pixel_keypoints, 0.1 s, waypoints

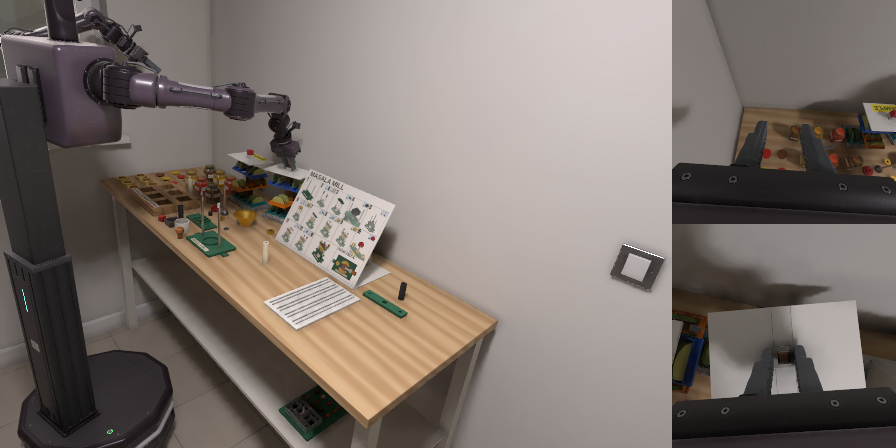R -186 -233 1693, 11 70 71, 87 28 -41, 22. L -784 -674 1817, 52 41 75, 66 36 -66, 37. Base. Camera 721, 10 -91 -40

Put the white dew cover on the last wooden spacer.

R447376500448411502459416498 L296238499323269500318267500 B500500500
